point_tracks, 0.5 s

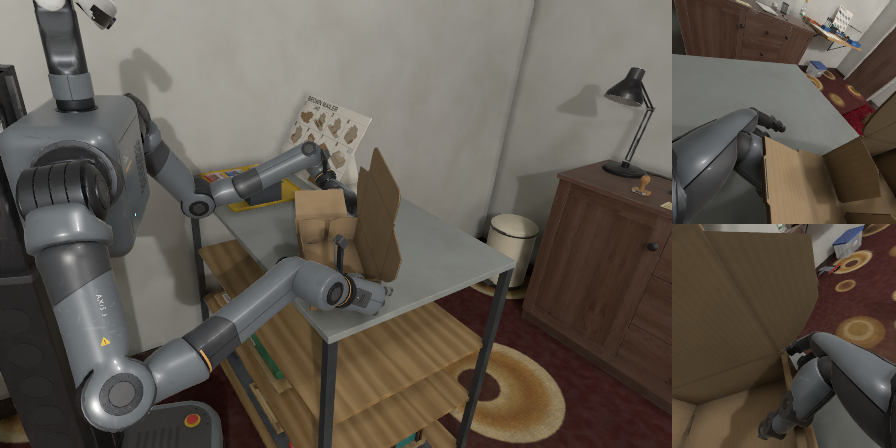R 63 138 994, -6 0 100, 91 41 6, 68, tips 17 -10 122, 29 106 124, 6 43 74, -13 40 67. L 28 -7 1257, -3 87 -49, -91 -23 -34, 71, tips 17 13 122, 29 -106 123, 6 -44 75, -13 -41 67. Base. Camera 1447, 5 -89 -46
0: (370.6, 293.4, 0.875)
1: (345.2, 276.8, 0.992)
2: (380.9, 292.6, 0.997)
3: (0.017, -0.010, 0.122)
4: (0.029, 0.106, 0.124)
5: (0.006, 0.043, 0.074)
6: (-0.013, 0.040, 0.067)
10: (346.0, 185.0, 1.315)
11: (330.3, 216.7, 1.241)
12: (359.5, 224.0, 1.272)
13: (0.017, 0.013, 0.122)
14: (0.029, -0.106, 0.123)
15: (0.006, -0.044, 0.075)
16: (-0.013, -0.041, 0.067)
base: (0.000, 0.000, 0.000)

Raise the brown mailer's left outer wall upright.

0: (369.2, 294.2, 0.884)
1: (345.1, 280.3, 1.003)
2: (379.7, 294.9, 1.005)
3: (0.010, -0.007, 0.122)
4: (0.029, 0.106, 0.123)
5: (0.006, 0.044, 0.075)
10: (351.6, 198.8, 1.281)
11: (331.9, 223.6, 1.190)
12: (361.5, 236.7, 1.214)
13: (0.017, 0.012, 0.122)
14: (0.029, -0.106, 0.124)
